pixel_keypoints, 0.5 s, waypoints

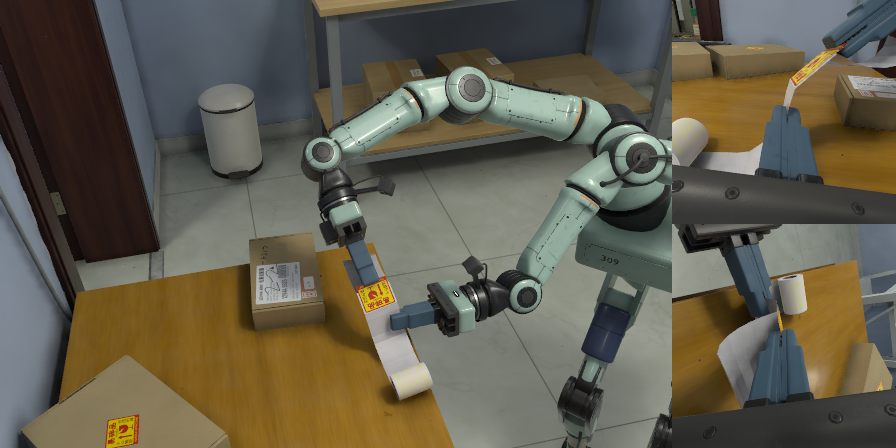R 55 90 1130, 37 91 -21, 0 -23 -97, 0. L 103 162 1138, -96 20 -18, -25 -45 86, 0. Camera 875, -6 -80 -60

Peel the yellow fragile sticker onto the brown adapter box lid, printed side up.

R506481500532579497532576502 L625619503557637503561647503
